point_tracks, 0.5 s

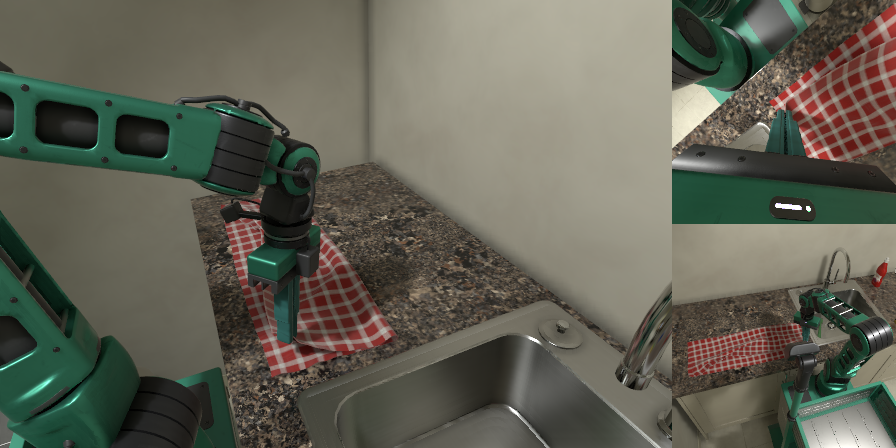R -78 172 634, -5 91 42, 40 -37 84, 2. Camera 1444, -5 -86 -51
0: (285.9, 266.1, 0.584)
1: (282.7, 335.2, 0.625)
2: (289.7, 327.0, 0.643)

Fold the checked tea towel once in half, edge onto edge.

0: (280.3, 291.1, 0.603)
1: (276.1, 357.4, 0.642)
2: (282.3, 349.8, 0.659)
